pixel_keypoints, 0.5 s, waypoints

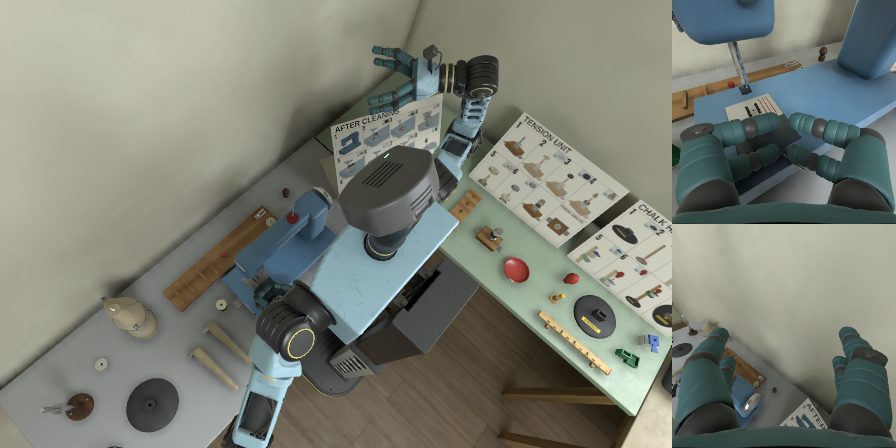R 90 -317 873, -98 -4 20, 10 -95 30, 112, tips 19 -66 131, 19 66 131, -19 66 131, -19 -66 131. L -198 192 1226, -32 -69 66, 95 -23 22, 7, tips 19 12 109, 19 -11 109, -19 -11 109, -19 11 109. Base. Camera 1290, 12 -38 -92

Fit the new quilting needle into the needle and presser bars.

R594282500536323500541248500 L431637498446589502435586506t500500500i500500500m500499501r500501501 B500500500
